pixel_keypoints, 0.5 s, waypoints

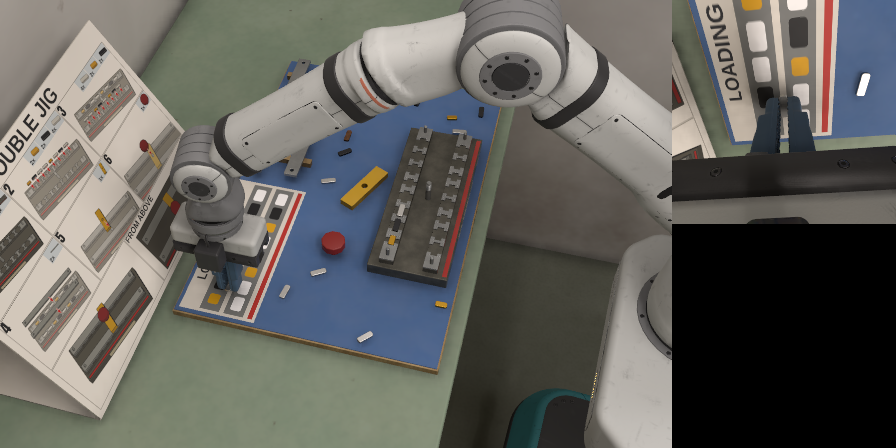R -142 74 1181, 3 63 77, 96 19 -19, 7. Camera 991, -3 -63 -77

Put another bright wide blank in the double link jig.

R379482488385568488398572489
